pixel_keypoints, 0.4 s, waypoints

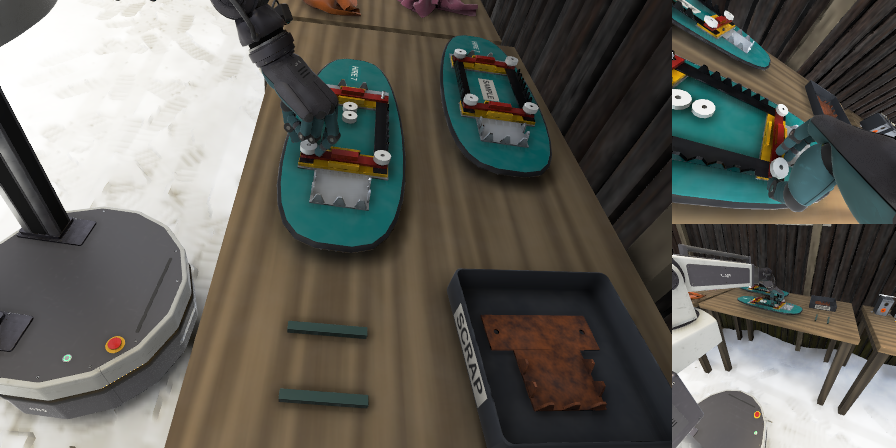R -43 -134 682, -13 68 73, 89 40 -22, 32, tips 15 24 122, 24 71 123, 7 71 123, -8 31 75, -18 32 66. Base. Camera 1338, 10 -67 -73

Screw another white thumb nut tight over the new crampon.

R478269497455377476489370520t500500500i499500500m500500500r500501503l500501505 B500500500
